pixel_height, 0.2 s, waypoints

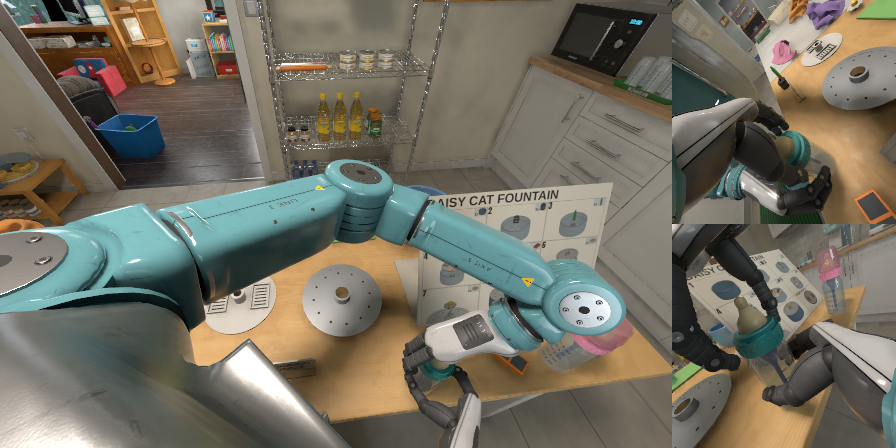R 169 536 145, -35 44 83, 92 1 39, 50, tips 15 12 124, 20 77 125, 4 78 125. L 164 462 146, -1 100 0, 98 1 19, 67, tips 15 -5 125, 24 -87 125, 6 -88 125. Base. Head 40 45. Camera 591, 0 71 71, 100 0 0

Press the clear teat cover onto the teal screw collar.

R426371054500500500485t502538490i499478495m501487497 L434357131500500500501t501500500i500500500m500500500 B500500500
